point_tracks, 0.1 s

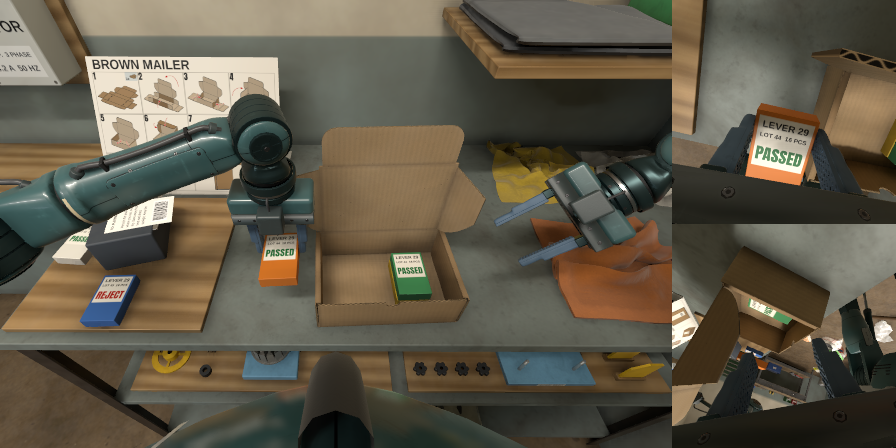R 266 23 479, -74 49 46, 45 87 -19, 56. L -87 32 517, -1 65 76, 100 -1 3, 56. Base. Head 0 46. Camera 514, 0 -70 -72
0: (605.7, 196.1, 0.424)
1: (500.4, 216.2, 0.486)
2: (528.8, 261.2, 0.472)
10: (270.1, 187.8, 0.426)
11: (304.3, 242.5, 0.518)
12: (256.8, 243.0, 0.516)
base: (0.000, 0.000, 0.000)
head: (0.000, 0.799)

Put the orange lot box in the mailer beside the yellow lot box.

0: (605.6, 196.3, 0.424)
1: (500.4, 216.4, 0.487)
2: (528.8, 261.4, 0.472)
10: (314.0, 188.7, 0.431)
11: (339.8, 242.7, 0.523)
12: (294.2, 243.6, 0.521)
head: (0.002, 0.798)
